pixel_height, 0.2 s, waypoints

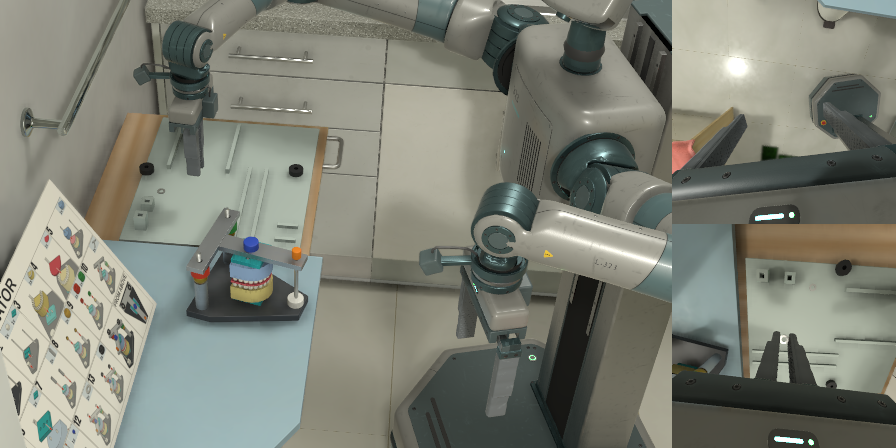R -225 1213 1570, -1 100 1, 17 0 99, 14. L 224 1066 954, 0 100 0, -19 0 98, 128. Base. Camera 1319, 2 65 76, 100 -3 0

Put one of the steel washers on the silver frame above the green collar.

R204170140499500499486 L479366254500500500500 B500500500
